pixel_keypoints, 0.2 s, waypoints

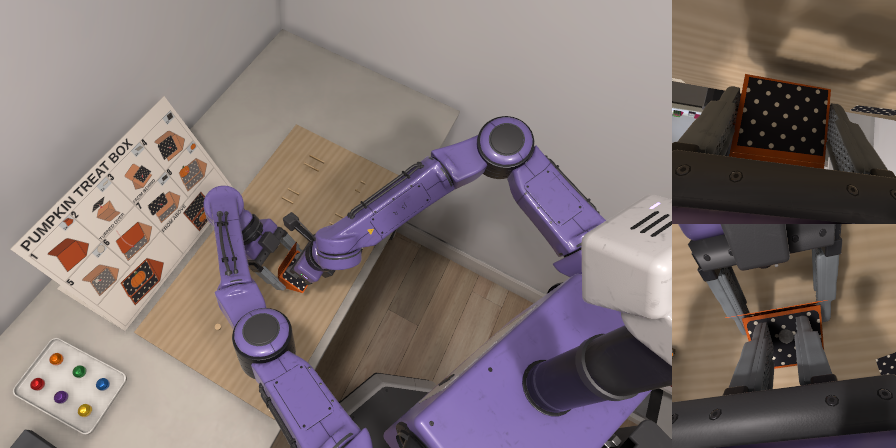R -82 90 1040, -42 24 88, 48 -76 44, 24. L -107 102 1086, 59 65 47, 48 -76 45, 79. Base. Camera 1074, 8 -46 -88

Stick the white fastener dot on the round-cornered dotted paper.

R483544501460565506465555496 L417515500462542498442590502 B500500500
